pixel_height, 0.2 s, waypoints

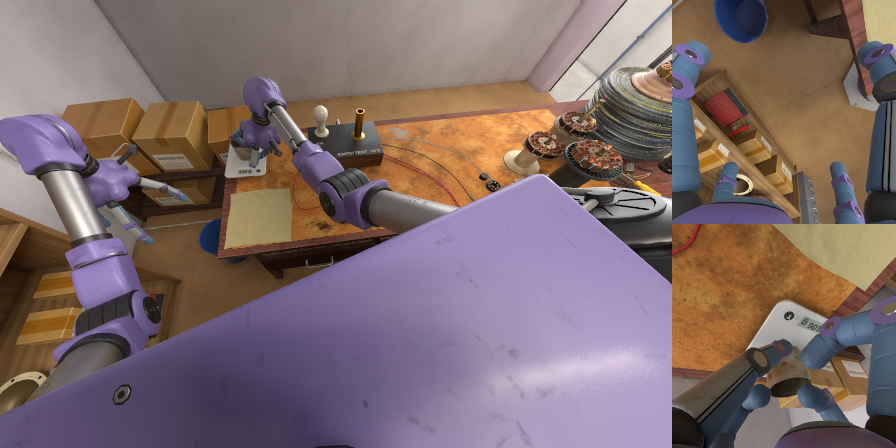R -294 642 640, -33 94 9, -93 -34 12, 15, tips 0 0 179, 34 0 132, 0 35 132, -34 0 132. L -584 584 357, 0 100 0, 91 0 42, 195, tips 0 110 179, 110 0 179, 0 -110 179, -110 0 179. Camera 750, 0 88 47, 100 0 0

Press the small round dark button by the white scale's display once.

R254159084501507504499t500500500i500500500m500500501r500500500 L143209166500500500500
